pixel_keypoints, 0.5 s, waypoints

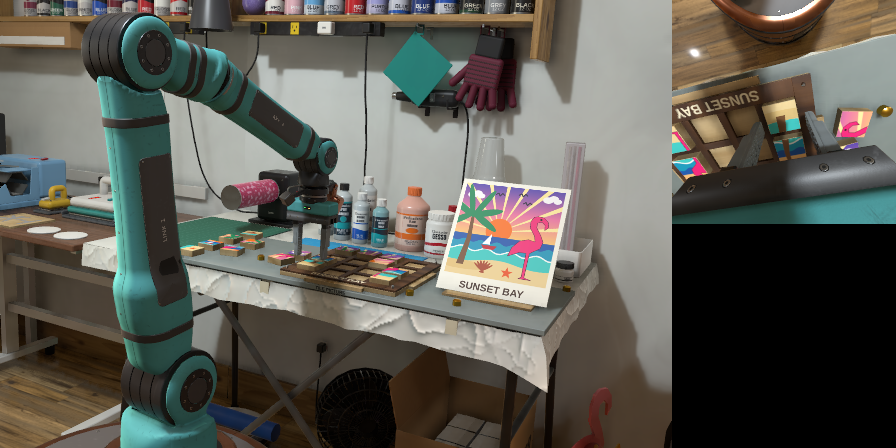R -59 65 1606, -5 98 19, -88 -14 46, 58. Camera 440, 5 -98 -19

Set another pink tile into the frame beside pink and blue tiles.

R448454547458531543436522551
